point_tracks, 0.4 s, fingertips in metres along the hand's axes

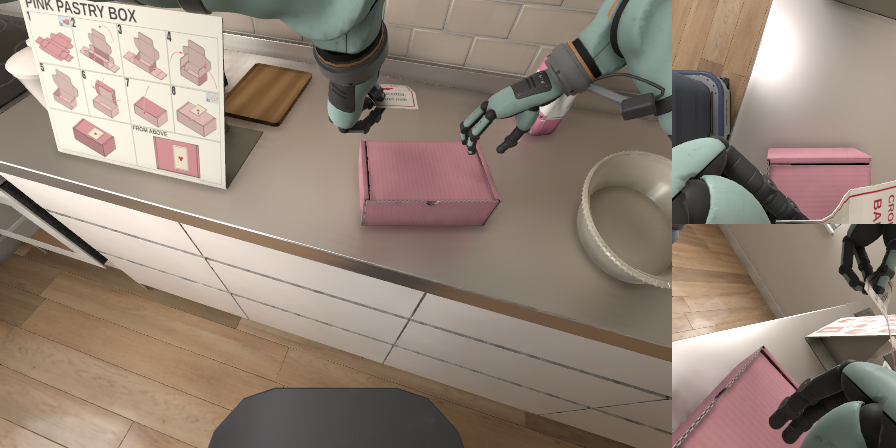R 232 -119 473, 0 52 85, -100 -4 2, 31, tips 13 17 105, 18 62 106, 3 61 105. L 50 -157 397, 56 -29 78, 37 -75 -54, 0, tips 11 -32 104, 16 -39 104, 3 -42 105. Base. Head 0 49. Camera 488, 0 -57 -82
0: (528.8, 71.7, 0.371)
1: (503.7, 146.0, 0.473)
2: (469.7, 144.8, 0.474)
3 thumb: (0.013, 0.017, 0.105)
4 index: (0.018, 0.062, 0.106)
5 middle: (0.003, 0.061, 0.105)
10: (317.2, 98.5, 0.304)
11: (377.0, 93.3, 0.392)
12: (370.2, 108.4, 0.403)
13 thumb: (0.011, -0.032, 0.104)
14 index: (0.016, -0.039, 0.104)
15 middle: (0.003, -0.042, 0.105)
base: (0.000, 0.000, 0.000)
head: (0.001, 0.856)

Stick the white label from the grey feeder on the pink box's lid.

0: (513.8, 54.9, 0.427)
1: (494.0, 122.1, 0.532)
2: (463.7, 121.5, 0.533)
10: (401.2, 143.4, 0.351)
11: (435.4, 130.1, 0.441)
12: (427.7, 142.6, 0.452)
13 thumb: (0.016, -0.044, 0.100)
14 index: (0.017, -0.032, 0.101)
15 middle: (0.004, -0.041, 0.104)
